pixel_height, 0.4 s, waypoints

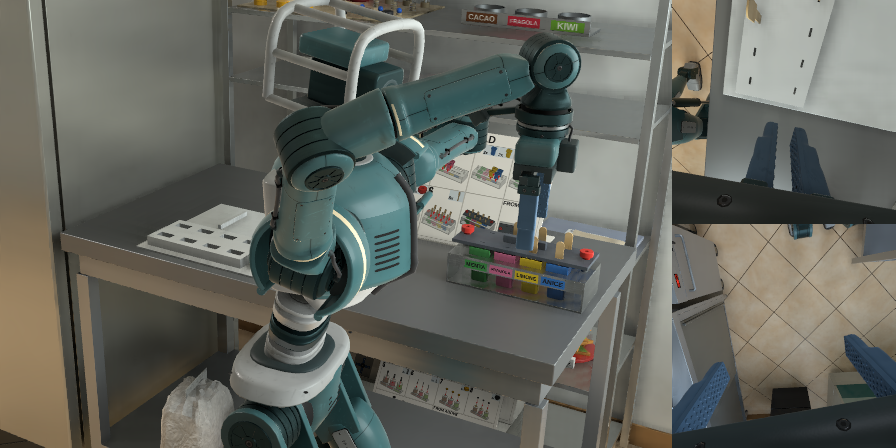R 260 438 1136, 0 100 0, 33 0 94, 110. L 0 762 2043, 1 100 0, 49 0 87, 14. Base. Camera 930, 1 36 93, 100 -2 0

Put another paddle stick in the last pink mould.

R532222492500500500500 L283211159500500501501
